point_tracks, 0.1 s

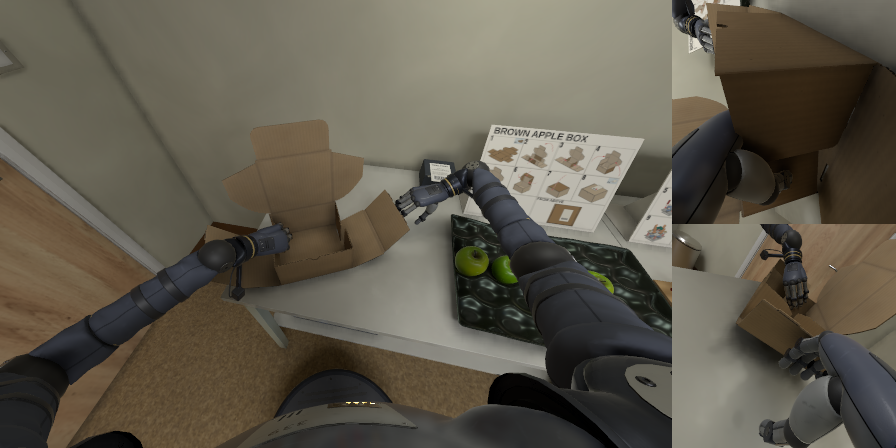R 230 -12 713, -35 66 67, -92 -9 -39, 62, tips 15 8 124, 21 85 125, 4 85 125, -13 86 121, -27 88 109. L -174 49 690, -11 -12 99, -99 13 -10, 0, tips 8 -39 123, 20 -55 126, 5 -52 125, -12 -50 121, -29 -48 109. Camera 609, 0 -64 -77
0: (431.5, 190.9, 0.633)
1: (417.4, 220.5, 0.729)
2: (397.0, 217.9, 0.697)
3: (0.015, 0.008, 0.124)
4: (0.021, 0.085, 0.125)
5: (0.004, 0.085, 0.125)
6: (-0.013, 0.086, 0.121)
7: (-0.027, 0.088, 0.109)
10: (272.1, 247.7, 0.572)
11: (275.2, 239.3, 0.689)
12: (281.7, 238.4, 0.691)
13: (0.008, -0.039, 0.123)
14: (0.020, -0.055, 0.126)
15: (0.005, -0.052, 0.125)
16: (-0.012, -0.050, 0.121)
17: (-0.029, -0.048, 0.109)

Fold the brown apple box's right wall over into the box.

0: (419.8, 193.6, 0.630)
1: (405.3, 223.1, 0.725)
2: (385.1, 220.0, 0.690)
5: (0.004, 0.086, 0.125)
6: (-0.013, 0.085, 0.122)
10: (272.2, 248.3, 0.579)
11: (275.0, 240.0, 0.696)
12: (281.5, 239.2, 0.698)
13: (0.008, -0.054, 0.117)
14: (0.020, -0.043, 0.121)
15: (0.004, -0.047, 0.123)
16: (-0.012, -0.050, 0.120)
17: (-0.028, -0.048, 0.109)
